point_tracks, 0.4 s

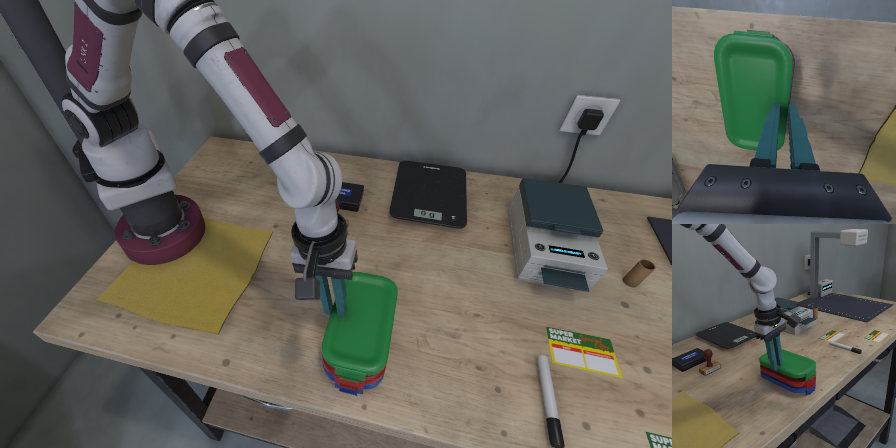R -2 130 552, 11 73 67, -96 -9 26, 11. Camera 567, -1 -70 -72
0: (323.4, 254.2, 0.472)
1: (343.5, 307.4, 0.548)
2: (324.4, 304.5, 0.556)

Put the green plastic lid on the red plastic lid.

0: (322.3, 257.8, 0.471)
1: (339.7, 309.3, 0.549)
2: (327.4, 307.3, 0.555)
